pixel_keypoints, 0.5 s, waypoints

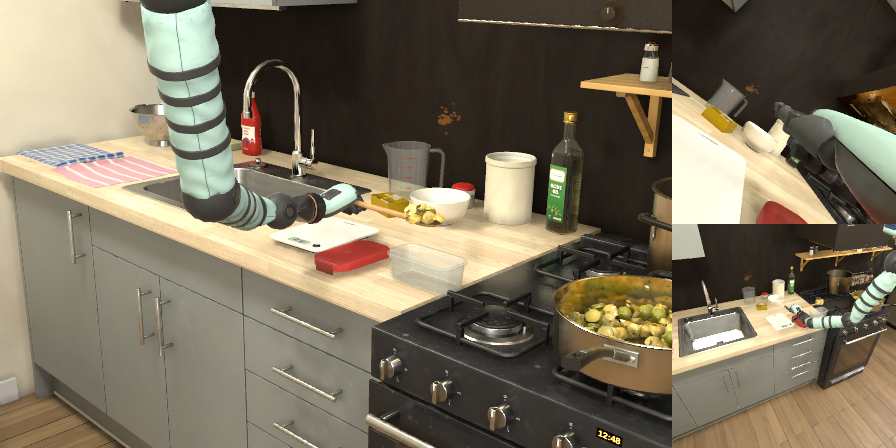R 47 -15 1886, 55 52 65, 52 -83 23, 0, tips 65 95 79, 22 46 56, 5 45 54, -12 42 49, -28 43 51. Base. Camera 1530, 0 -96 -30

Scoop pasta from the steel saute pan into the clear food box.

R487444503515493503519482503t500500500i500502499m500502498r500502498l500501500 B500500500
